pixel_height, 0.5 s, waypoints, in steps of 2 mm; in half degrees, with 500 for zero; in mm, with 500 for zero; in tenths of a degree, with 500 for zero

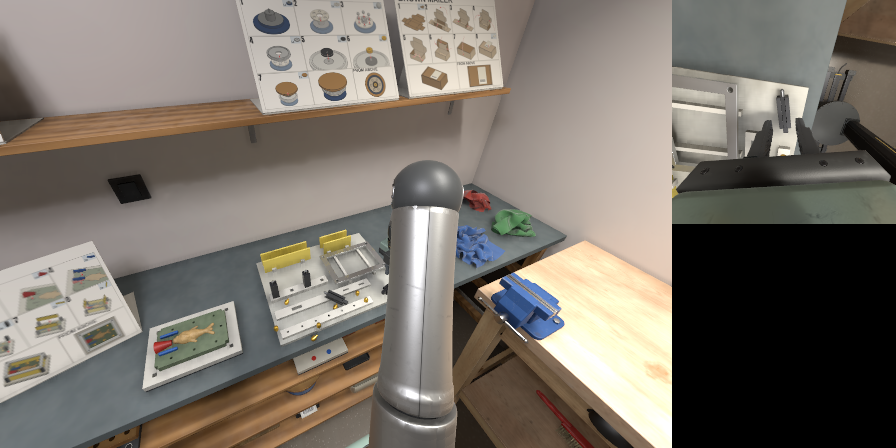R 189 658 598, 0 100 0, 62 0 -79, 32. Base. Camera 1604, 0 60 80, 100 0 0

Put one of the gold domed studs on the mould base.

R334285474500477501552 B500500500
